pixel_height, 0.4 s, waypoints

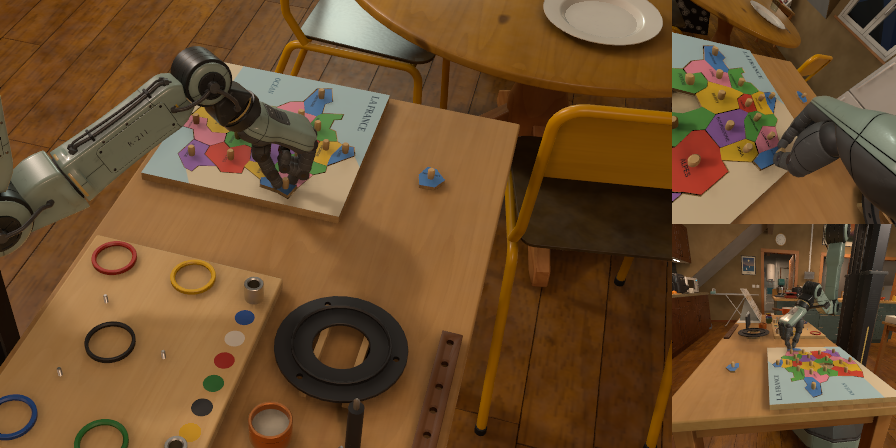R -42 978 1147, 1 100 0, 96 -1 28, 0, tips 20 44 148, 22 70 150, 8 54 75, -14 51 68. Base. Camera 1019, 3 68 73, 100 -4 0

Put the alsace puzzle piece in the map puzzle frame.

R283180035t502509498i501492497m500500500r500500500 B500500500
